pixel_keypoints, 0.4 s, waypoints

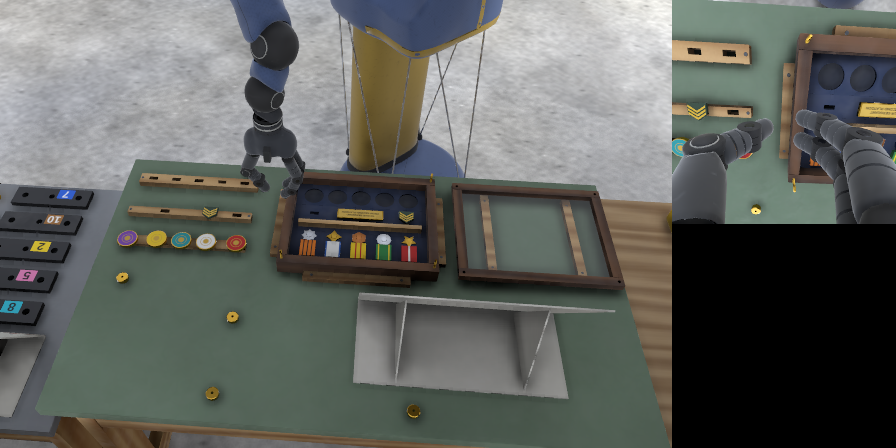R -138 -88 1328, 0 63 78, 100 7 -5, 25, tips 0 -25 177, 15 23 178, -15 23 178. Base. Camera 1094, 1 -63 -78

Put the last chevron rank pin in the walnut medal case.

R371387509368442508391444509t500500500i500501500m500501499 B500500500
